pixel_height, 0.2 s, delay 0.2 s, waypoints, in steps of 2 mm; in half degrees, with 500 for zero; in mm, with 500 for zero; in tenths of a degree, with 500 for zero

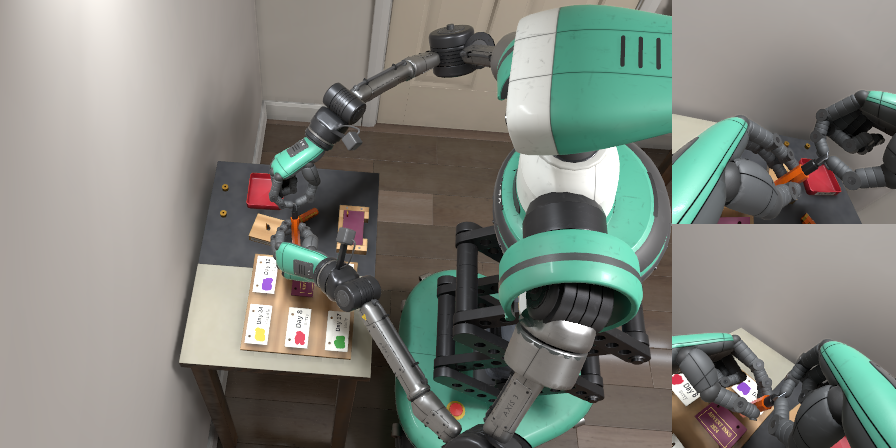R -41 1139 725, 2 90 -44, -96 -12 -27, 0, tips 19 37 106, 19 54 109, 7 43 65, -10 41 58, -21 41 52. L -38 1168 695, -6 46 88, 100 0 7, 9, tips 16 -32 125, 25 -56 126, 7 -56 126, -10 -42 57, -20 -38 54. Base. Camera 1988, 3 85 52, 100 -4 0

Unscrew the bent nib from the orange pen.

R292207425499484508500t501521485i505479483m500501499r500500499l500501499 L293228410500500500491t506458478i494521489m498521487r500500500l500500500 B500500500
